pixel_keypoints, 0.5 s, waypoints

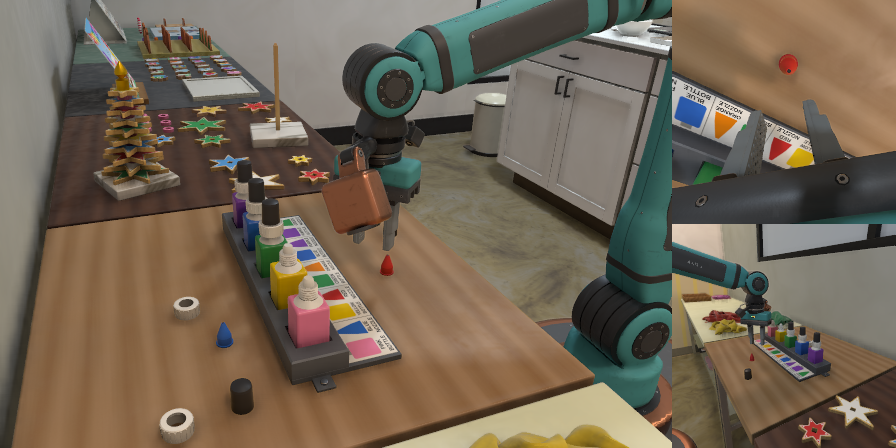R 54 19 826, -2 90 44, 89 21 -40, 35. Base. Camera 454, 2 -90 -44

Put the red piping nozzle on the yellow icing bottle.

R555411534533522523570526541
